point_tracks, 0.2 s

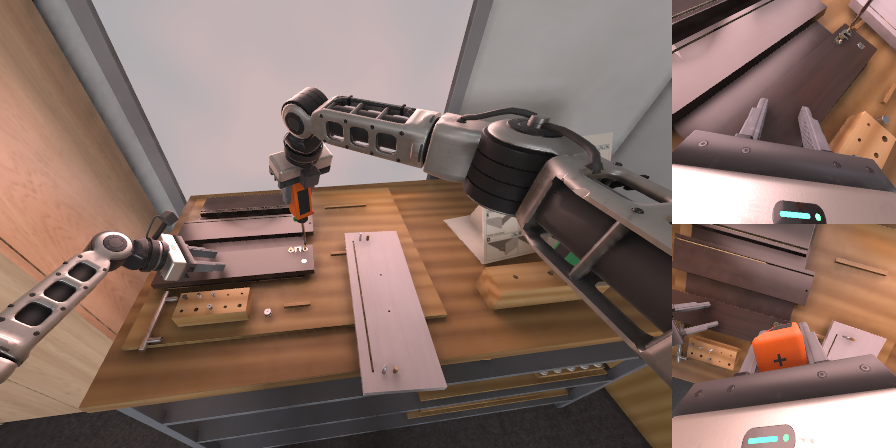R -86 -67 575, -20 50 84, 83 -38 42, 42. L -301 90 640, 57 19 80, 64 51 -57, 44. Base. Camera 544, 0 -75 -66
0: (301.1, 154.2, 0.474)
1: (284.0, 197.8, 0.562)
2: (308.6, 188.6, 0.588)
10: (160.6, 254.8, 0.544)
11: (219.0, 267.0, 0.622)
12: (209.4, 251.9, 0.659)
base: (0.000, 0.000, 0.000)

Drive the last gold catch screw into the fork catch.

0: (298.4, 155.5, 0.474)
1: (285.1, 196.5, 0.569)
2: (306.8, 190.3, 0.586)
10: (163.7, 259.5, 0.552)
11: (220.3, 272.5, 0.630)
12: (210.9, 257.3, 0.667)
